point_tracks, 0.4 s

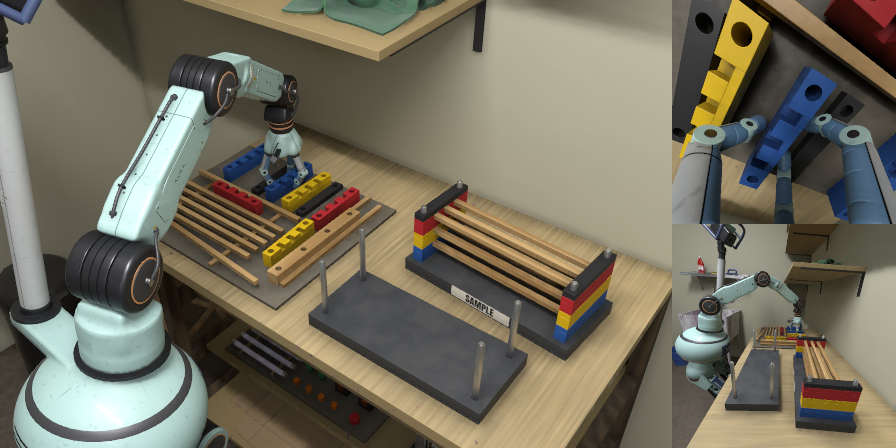R -123 -111 1785, 4 78 62, -77 -37 52, 45, tips 0 -31 146, 26 15 146, -26 15 146. Base. Camera 1033, -4 -79 -61
0: (281.8, 137.7, 1.710)
1: (295.7, 183.1, 1.768)
2: (276.7, 174.4, 1.802)
3: (0.000, -0.031, 0.146)
4: (0.026, 0.015, 0.146)
5: (-0.026, 0.015, 0.146)
base: (0.000, 0.000, 0.000)

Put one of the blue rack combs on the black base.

0: (281.7, 137.6, 1.711)
1: (294.1, 182.3, 1.771)
2: (278.2, 175.0, 1.799)
3: (0.000, -0.024, 0.146)
4: (0.021, 0.013, 0.146)
5: (-0.021, 0.012, 0.146)
